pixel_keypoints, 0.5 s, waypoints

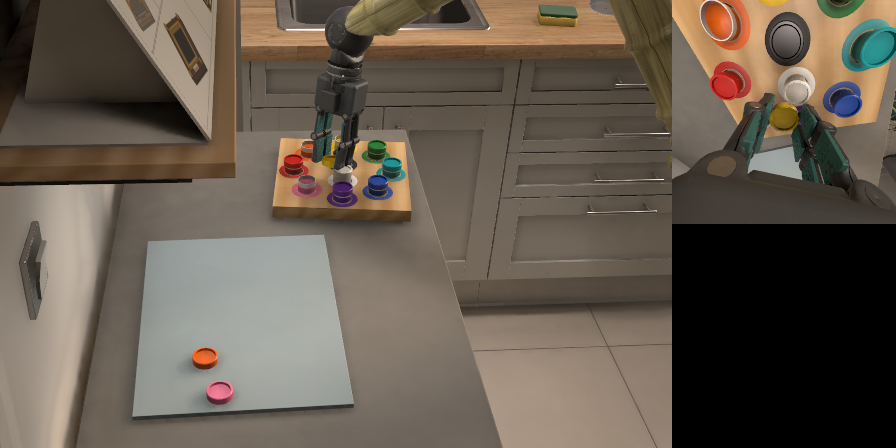R -5 -130 1752, -13 90 42, 86 31 -41, 35. Camera 1833, 3 -83 -56

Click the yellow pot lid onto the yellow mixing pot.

R516263556502350549511354557
